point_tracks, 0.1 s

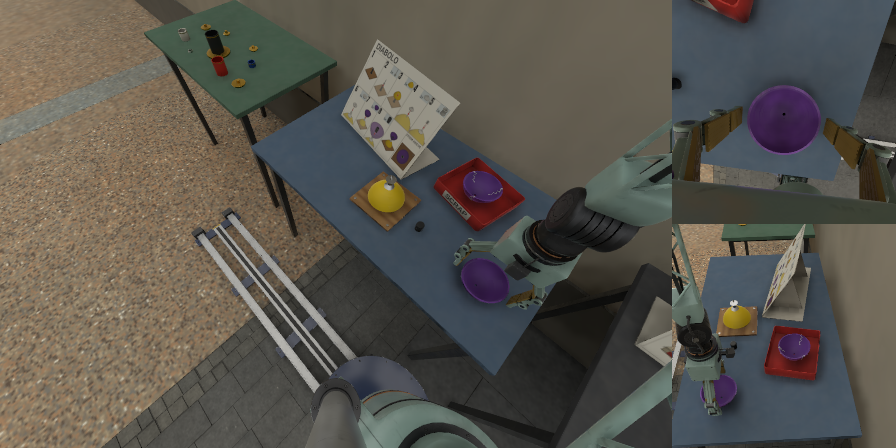R 415 157 717, 0 49 87, 70 62 -35, 152. Camera 758, 0 -48 -88
0: (509.1, 264.3, 0.612)
1: (456.8, 258.4, 0.746)
2: (512.5, 301.7, 0.687)

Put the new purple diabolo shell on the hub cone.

0: (509.3, 264.4, 0.611)
1: (462.8, 262.8, 0.739)
2: (505.8, 296.4, 0.693)
